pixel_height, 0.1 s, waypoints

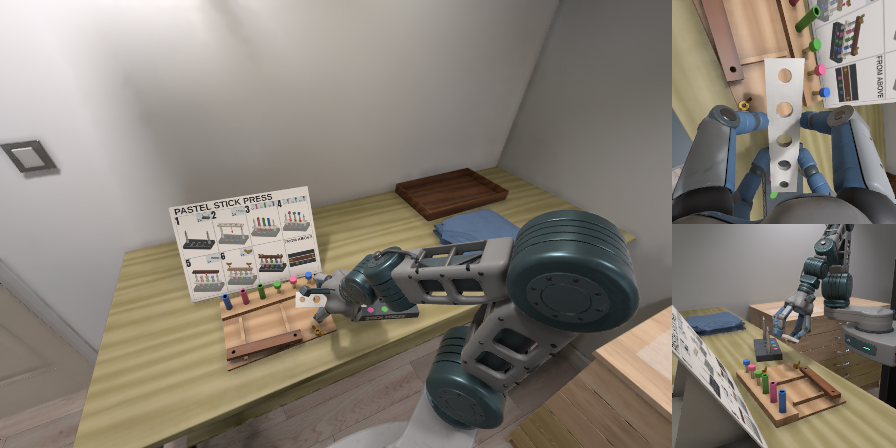R -10 609 459, -27 84 46, 65 -20 74, 56, tips 0 -37 156, 38 0 157, 0 38 157, -37 0 157. Base. Camera 725, 0 61 79, 100 0 0

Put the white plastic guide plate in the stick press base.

R351294132499503491485t500513495i478500491m500477491r522500491 B500500500
